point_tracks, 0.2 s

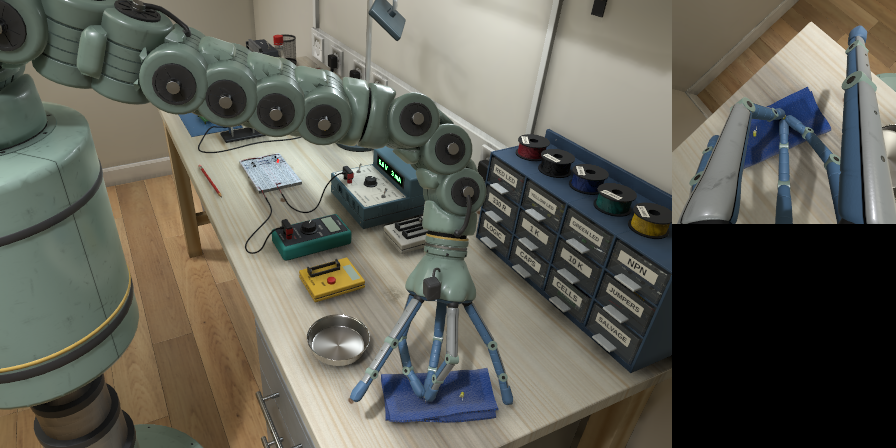R 130 239 785, -12 99 6, -29 -10 95, 3, tips 0 -8 191, 122 -40 180, 4 6 191, -4 6 191, -109 -35 186. Camera 665, 0 -83 -56
0: (436.8, 307.8, 0.777)
1: (429.5, 393.3, 0.774)
2: (422.4, 387.2, 0.796)
3: (0.000, -0.008, 0.191)
4: (0.122, -0.040, 0.180)
5: (0.004, 0.006, 0.191)
6: (-0.004, 0.006, 0.191)
7: (-0.109, -0.035, 0.186)

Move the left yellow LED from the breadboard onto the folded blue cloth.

0: (436.8, 307.8, 0.777)
1: (430.0, 393.7, 0.773)
2: (422.0, 386.8, 0.797)
3: (0.000, -0.010, 0.191)
5: (0.005, 0.008, 0.191)
6: (-0.005, 0.008, 0.191)
7: (-0.109, -0.036, 0.186)
